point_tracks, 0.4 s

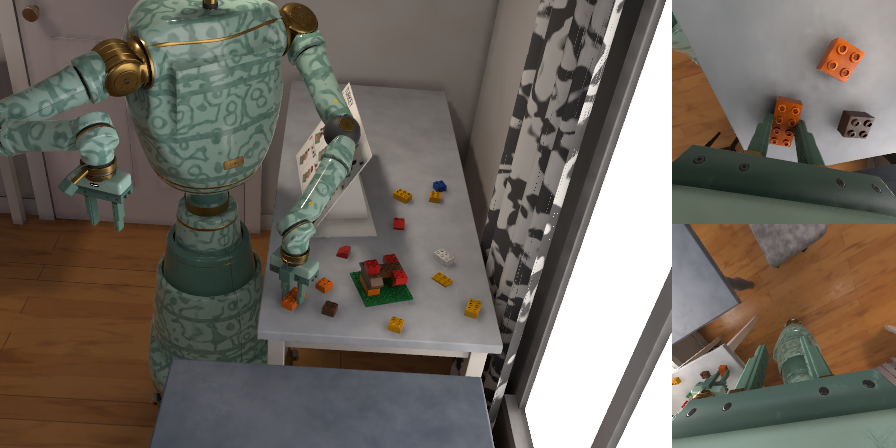R -478 -6 1546, -7 80 60, -96 -22 18, 45. L -106 177 1830, -7 80 60, 88 33 -35, 31. Base. Camera 1265, 7 -80 -60
0: (99.1, 172.1, 1.474)
1: (120.1, 223.8, 1.540)
2: (91.9, 216.8, 1.552)
10: (293.6, 257.3, 1.758)
11: (300.8, 298.5, 1.821)
12: (283.3, 291.0, 1.839)
base: (0.000, 0.000, 0.000)

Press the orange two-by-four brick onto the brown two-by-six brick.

0: (99.2, 172.1, 1.474)
1: (120.2, 223.9, 1.540)
2: (91.9, 216.9, 1.552)
10: (294.9, 248.7, 1.744)
11: (300.6, 289.5, 1.809)
12: (285.9, 284.0, 1.822)
